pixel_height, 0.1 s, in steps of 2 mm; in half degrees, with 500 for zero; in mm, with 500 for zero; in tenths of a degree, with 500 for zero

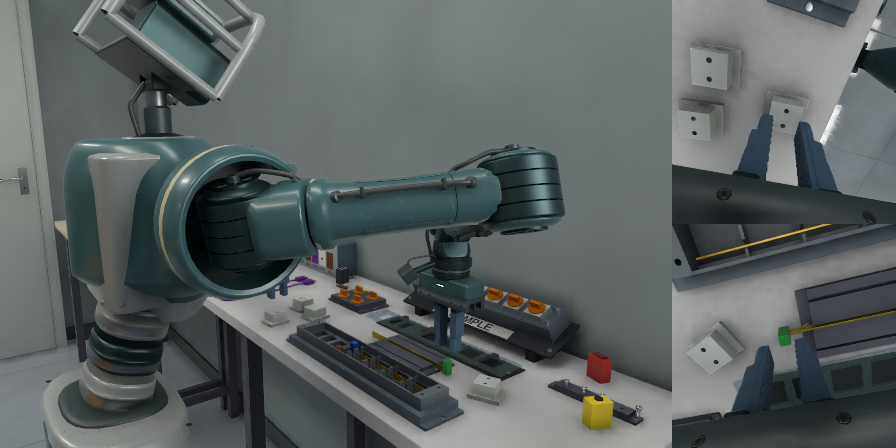R 191 372 858, 0 100 0, -58 -1 82, 22. L -135 363 1123, 0 100 0, -79 1 -62, 22. Base. Camera 1288, 0 18 98, 100 1 0

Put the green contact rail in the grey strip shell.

R447341458 L275295456500499500500
